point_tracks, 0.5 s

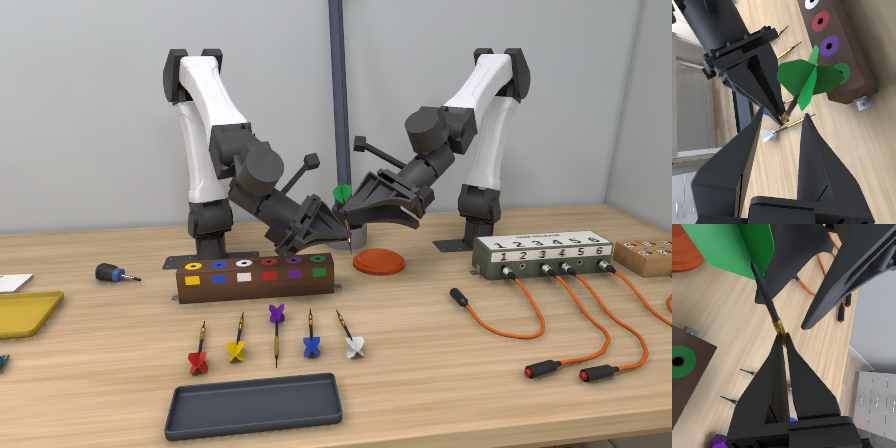R 14 16 842, 82 56 14, 48 -53 -70, 5. L 28 -20 863, -69 69 -23, 25 53 81, 38. Camera 1213, -1 -94 -34
0: (285.1, 192.5, 0.826)
1: (339.6, 236.2, 0.851)
2: (346.9, 228.5, 0.834)
10: (396.2, 166.5, 0.891)
11: (354.6, 220.3, 0.887)
12: (347.0, 202.3, 0.840)

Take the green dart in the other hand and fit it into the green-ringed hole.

0: (285.0, 192.5, 0.826)
1: (340.3, 235.4, 0.849)
2: (346.1, 229.3, 0.835)
10: (389.8, 170.8, 0.898)
11: (348.4, 224.1, 0.898)
12: (340.2, 207.1, 0.850)
